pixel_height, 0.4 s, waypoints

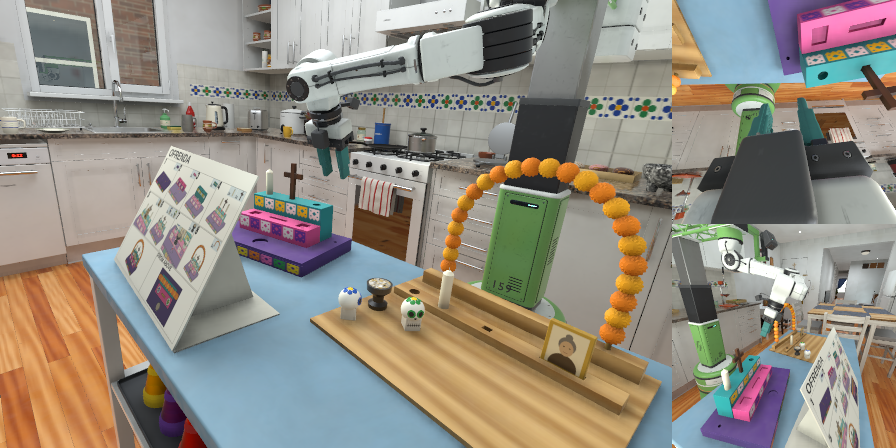R 8 143 862, 21 93 31, -83 0 55, 38. Base. Camera 375, 2 30 95, 100 -6 0

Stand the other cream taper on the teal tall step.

R381196201499500500500 B500500500
